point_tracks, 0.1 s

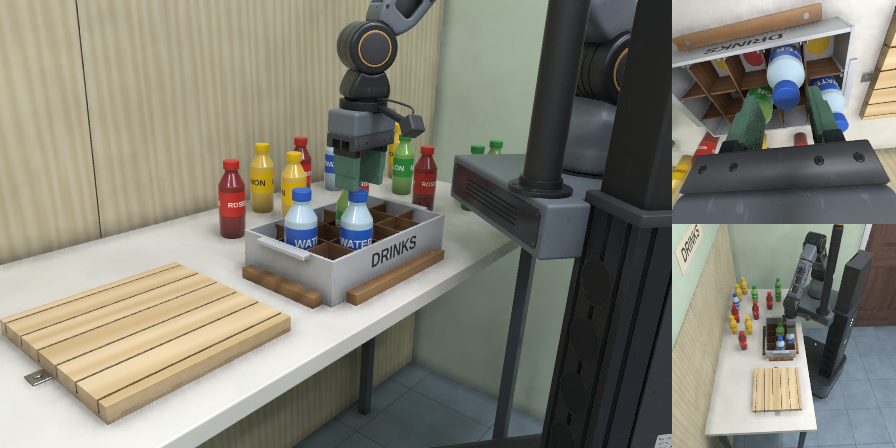R 35 -69 863, -4 94 33, -65 23 -73, 48. Base. Camera 388, 4 -94 -33
0: (362.7, 95.9, 0.823)
1: (371.9, 173.3, 0.887)
2: (343.9, 181.0, 0.838)
base: (0.000, 0.000, 0.000)

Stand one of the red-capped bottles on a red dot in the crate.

0: (370.4, 86.9, 0.848)
1: (379.0, 162.7, 0.913)
2: (352.2, 169.7, 0.863)
